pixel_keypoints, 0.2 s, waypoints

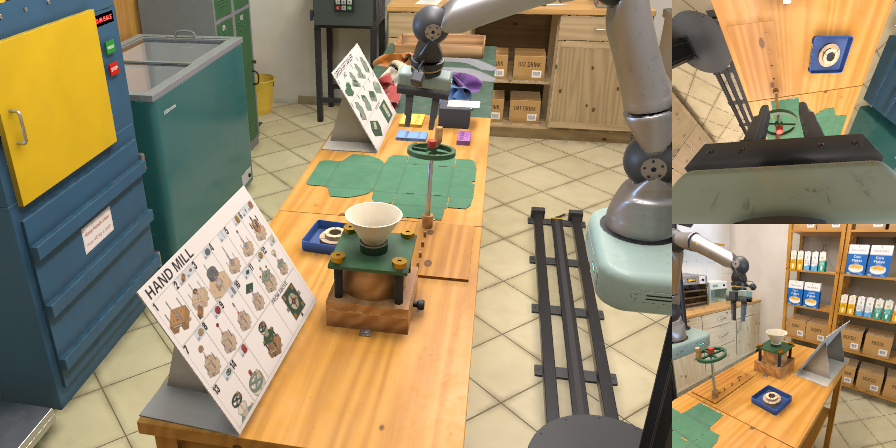R 187 -227 1541, -3 79 62, -97 -17 17, 42. Base. Camera 851, -2 -89 -46

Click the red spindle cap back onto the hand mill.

R593261532600336531574334525 B500500500
